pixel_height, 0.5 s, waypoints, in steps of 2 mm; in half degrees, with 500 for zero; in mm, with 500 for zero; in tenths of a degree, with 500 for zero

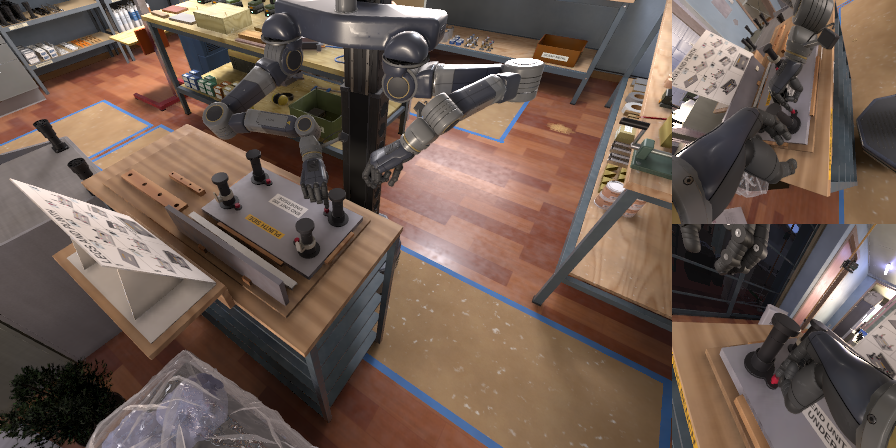R -56 683 687, 16 92 -36, 1 -37 -93, 0, tips 21 44 81, 17 48 124, 6 43 75, -10 40 66, -22 39 59. L 104 584 670, 0 100 0, 100 0 -3, 30, tips 15 -24 124, 24 -69 126, 6 -69 125, -10 -40 66, -21 -39 59. Base. Camera 1605, -3 75 67, 100 4 0

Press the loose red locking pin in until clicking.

R325205458t500500500i500501500m500500500r500500501l500500500 L382181510t500501500i500500500m500500500r500500500l500500500 B500500500
